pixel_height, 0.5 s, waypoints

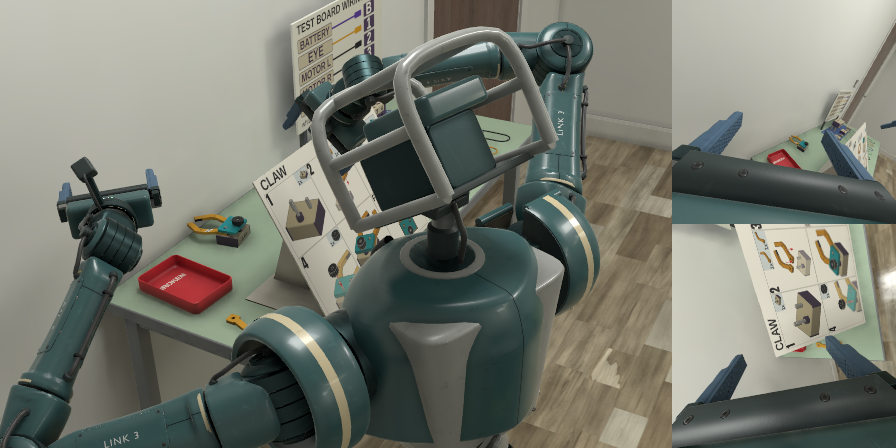R -59 662 1388, -42 77 48, 64 63 -44, 110. L -354 614 1184, -24 7 97, 97 -4 24, 110. Base. Camera 999, -2 50 86, 100 3 0

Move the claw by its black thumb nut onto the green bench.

R312148337 L108184385 B502486512
